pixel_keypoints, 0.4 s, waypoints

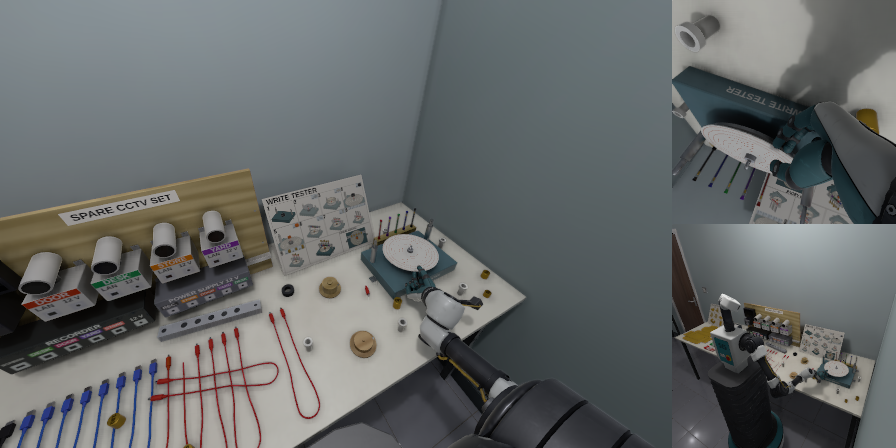R 283 165 834, -3 -66 75, -4 75 66, 15, tips 15 32 124, 24 61 125, 6 63 125, -10 40 64, -22 40 57. Base. Camera 738, 0 -78 -62

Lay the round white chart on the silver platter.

R593626488583571485580583493t500501500i499500500m500503502r500500501l500500501 B500500500
